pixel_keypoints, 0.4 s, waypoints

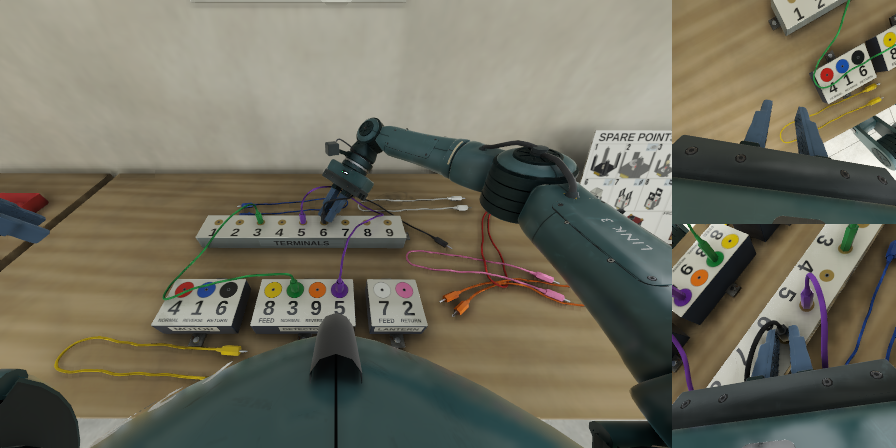R -22 -23 541, -52 84 17, -69 -53 50, 14. L -419 3 307, 22 48 85, 75 47 -46, 30. Base. Head 0 46. Camera 433, 0 -70 -72

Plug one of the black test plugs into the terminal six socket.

R516418496498492490483476505 L088409499 B500500500 E501500
